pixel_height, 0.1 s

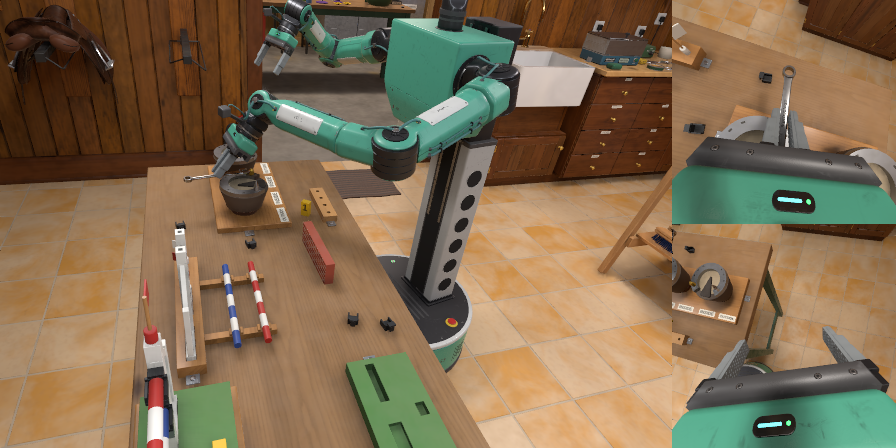R -195 432 1612, -44 82 -36, -63 0 77, 110. L -258 573 1088, -56 78 -26, -42 0 91, 13. Base. Camera 698, 5 55 84, 100 -9 0

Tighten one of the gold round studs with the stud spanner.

R266065266 L217170125500500500487 B500500500
